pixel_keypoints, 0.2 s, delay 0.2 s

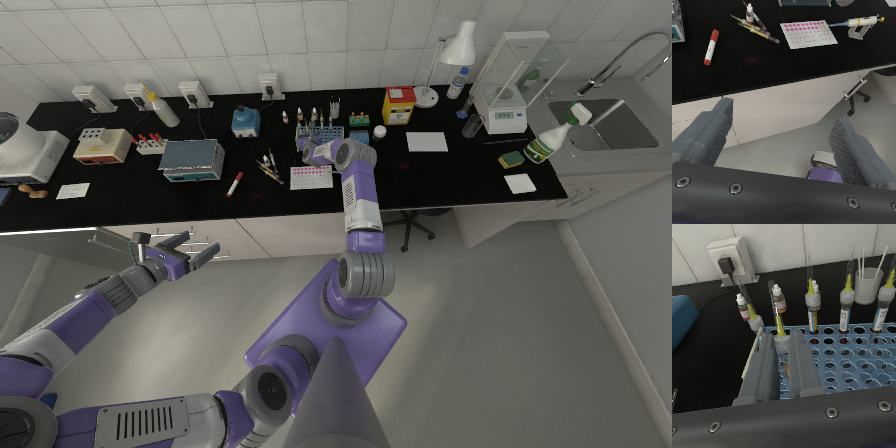R -133 -429 1043, -20 -73 66, 98 -18 9, 15. L -388 54 638, 30 -42 86, 93 32 -17, 94. Camera 900, 0 -41 -91

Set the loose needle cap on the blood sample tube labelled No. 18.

R475389526469363503473362502 L323563500
